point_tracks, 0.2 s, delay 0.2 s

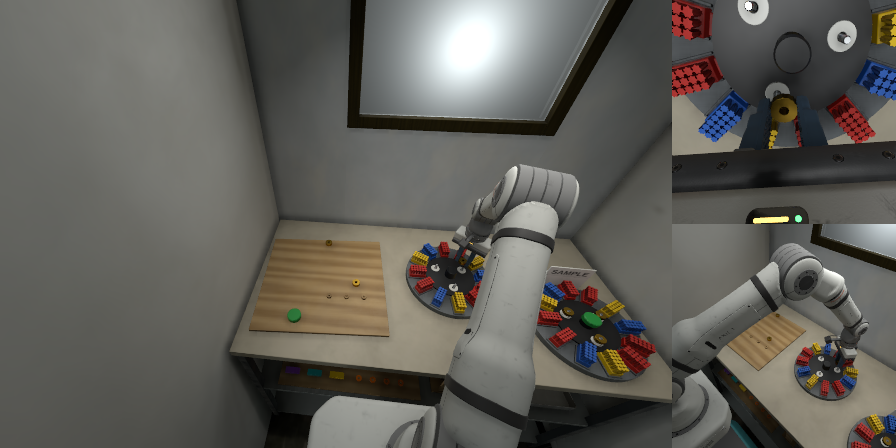R 450 128 927, 1 74 67, -72 -46 52, 24. Base. Camera 807, 0 -74 -67
0: (474.3, 235.1, 0.846)
1: (468.5, 262.5, 0.915)
2: (456.3, 255.8, 0.938)
base: (0.000, 0.000, 0.000)

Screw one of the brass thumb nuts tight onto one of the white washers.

0: (477.0, 237.2, 0.849)
1: (470.2, 263.8, 0.920)
2: (459.4, 258.2, 0.939)
